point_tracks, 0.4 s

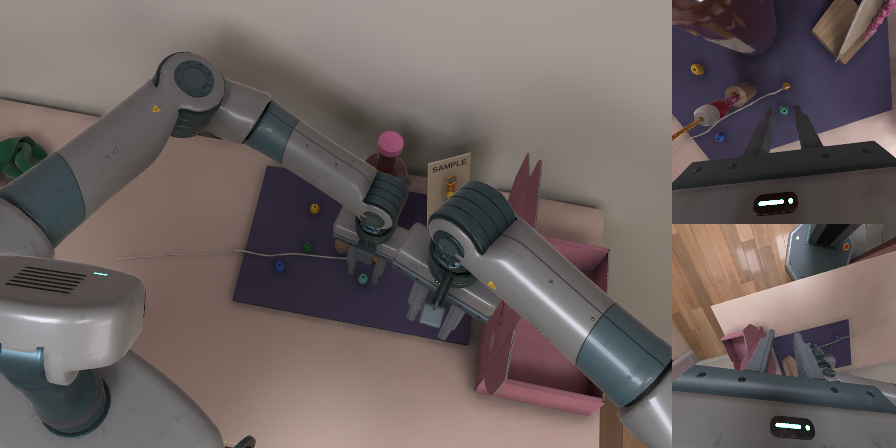R 124 124 1076, -6 48 87, -83 -51 22, 36. L 52 86 1511, -7 47 88, 92 38 -13, 36. Base. Camera 1411, 7 -48 -88
0: (446.5, 279.3, 0.971)
1: (448.1, 329.4, 1.070)
2: (411.5, 306.5, 1.082)
10: (370.5, 240.1, 1.405)
11: (377.7, 275.8, 1.507)
12: (349.6, 264.0, 1.514)
base: (0.000, 0.000, 0.000)

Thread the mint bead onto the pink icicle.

0: (446.4, 278.9, 0.971)
1: (448.0, 329.2, 1.070)
2: (411.4, 306.3, 1.082)
10: (370.1, 240.8, 1.407)
11: (377.5, 276.2, 1.509)
12: (349.4, 264.5, 1.516)
